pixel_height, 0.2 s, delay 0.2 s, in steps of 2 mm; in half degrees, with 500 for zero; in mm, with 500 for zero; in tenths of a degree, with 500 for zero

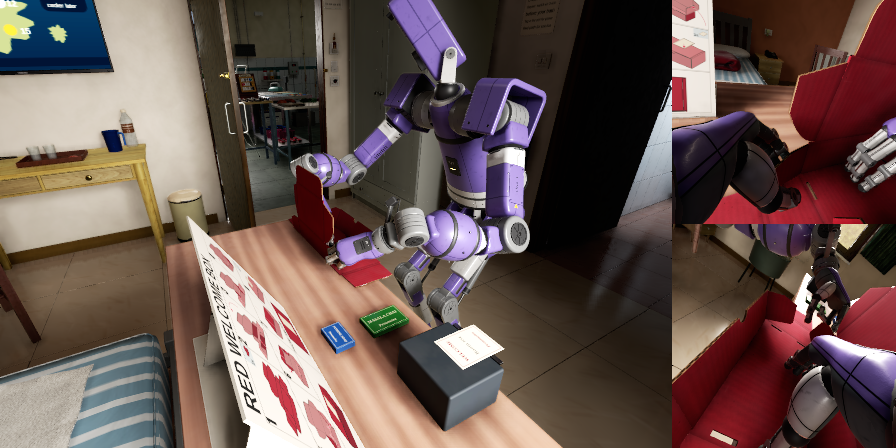R -52 479 941, 0 100 -3, 39 -3 -92, 96, tips 16 -8 122, 21 106 124, 4 106 125, -13 107 122. L 6 453 760, -26 71 65, 93 0 37, 31, tips 15 -24 125, 24 -71 126, 6 -69 125, -10 -41 66. Base. Camera 1254, -1 43 90, 100 2 0

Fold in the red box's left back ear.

R322236382505500500499t501500500i500501499m500497502r500500500 L345247400500471500499t501500500i500502500m500500500r500500500 B500500500
